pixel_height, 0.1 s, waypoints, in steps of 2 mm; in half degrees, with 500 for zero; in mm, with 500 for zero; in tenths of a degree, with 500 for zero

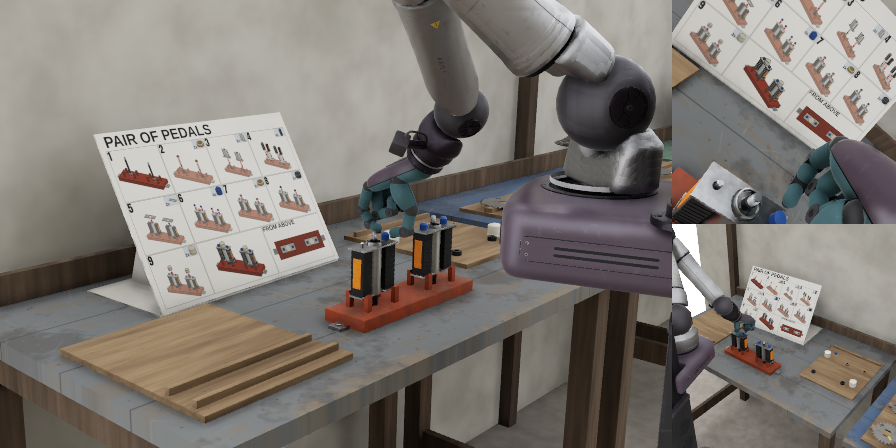R 80 341 1309, -1 100 4, -74 -4 67, 9, tips 17 29 107, 18 61 107, 6 45 62, -10 43 56, -22 42 51. Base. Camera 1261, 0 24 97, 100 -1 0

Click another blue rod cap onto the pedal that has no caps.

R384233463500500500499t500502499i499502500m500499506r500498504l501498503 B500500500
